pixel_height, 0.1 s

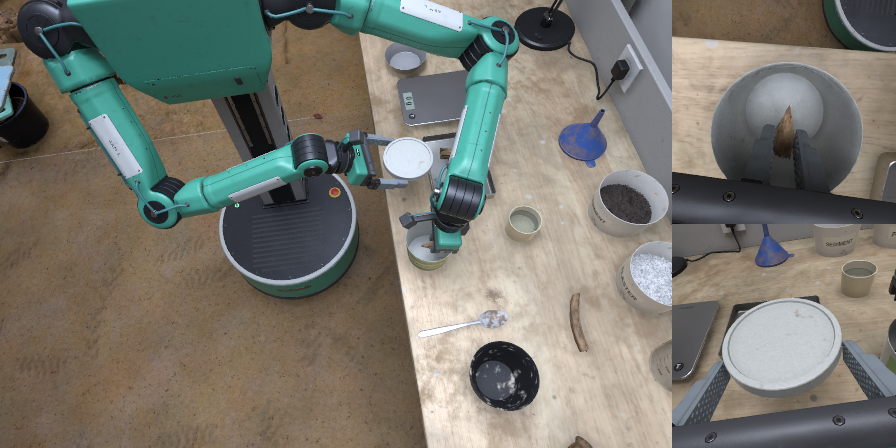R 47 873 575, 87 47 17, 20 -1 -98, 108. L 130 955 405, -13 99 0, 1 1 100, 19. Camera 1010, -9 90 44, 99 10 0

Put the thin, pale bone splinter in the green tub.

R394161138500500500492 L432246035500500500494
